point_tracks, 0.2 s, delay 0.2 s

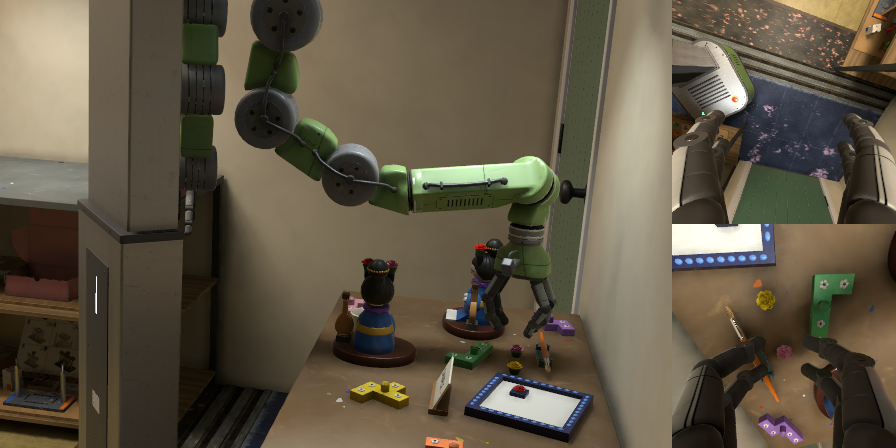R 318 176 1554, -6 97 23, -87 -16 47, 39, tips 18 -27 147, 18 28 147, -18 28 147, -18 -28 146. L -376 -4 2163, -6 97 24, -10 -24 97, 126, tips 18 74 147, 18 -74 147, -18 -74 147, -18 74 147. Base. Camera 1385, 6 -97 -23
0: (522.5, 257.4, 1.526)
1: (531.7, 326.6, 1.540)
2: (499.4, 319.4, 1.568)
3: (0.018, -0.027, 0.147)
4: (0.018, 0.028, 0.147)
5: (-0.018, 0.028, 0.147)
6: (-0.018, -0.028, 0.146)
10: (182.6, 173.4, 2.135)
11: (183.9, 214.6, 2.234)
12: (179.6, 228.8, 2.092)
13: (0.018, 0.074, 0.147)
14: (0.018, -0.074, 0.147)
15: (-0.018, -0.074, 0.147)
16: (-0.018, 0.074, 0.147)
base: (0.000, 0.000, 0.000)

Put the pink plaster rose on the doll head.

0: (520.4, 275.8, 1.535)
1: (529.7, 344.4, 1.549)
2: (497.4, 336.9, 1.576)
4: (0.018, 0.028, 0.146)
6: (-0.018, -0.027, 0.146)
10: (182.6, 173.4, 2.135)
11: (183.9, 214.6, 2.234)
12: (179.6, 228.9, 2.092)
